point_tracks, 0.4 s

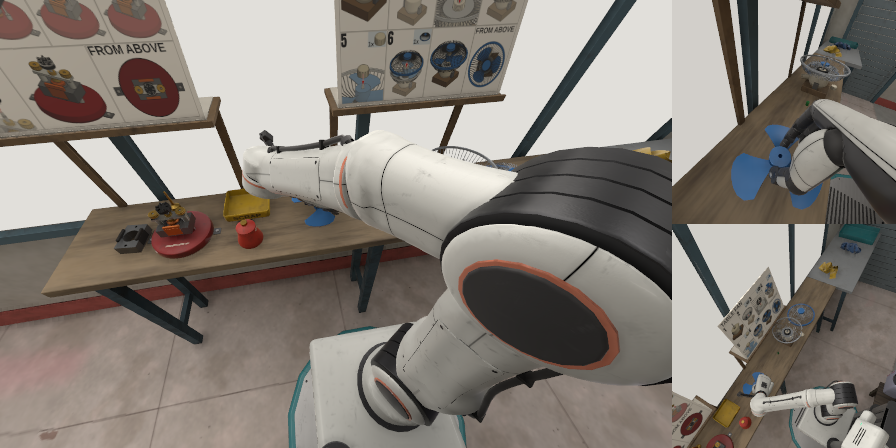R -44 -76 720, -15 28 95, 95 -23 22, 22, tips 21 34 176, 21 94 178, 10 62 95, -14 57 84, -30 57 76. Base. Camera 1369, 0 -63 -77
0: (324.7, 179.9, 0.607)
1: (313.5, 199.3, 0.716)
2: (327.0, 196.4, 0.725)
3: (0.021, 0.034, 0.176)
4: (0.021, 0.094, 0.178)
5: (0.010, 0.062, 0.095)
6: (-0.014, 0.057, 0.084)
7: (-0.030, 0.057, 0.076)
base: (0.000, 0.000, 0.000)

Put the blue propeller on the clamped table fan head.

0: (359.7, 161.2, 0.581)
1: (345.3, 183.7, 0.693)
2: (354.0, 181.8, 0.698)
3: (0.022, 0.055, 0.171)
4: (0.024, 0.073, 0.172)
5: (0.010, 0.063, 0.090)
6: (-0.014, 0.059, 0.080)
7: (-0.030, 0.059, 0.072)
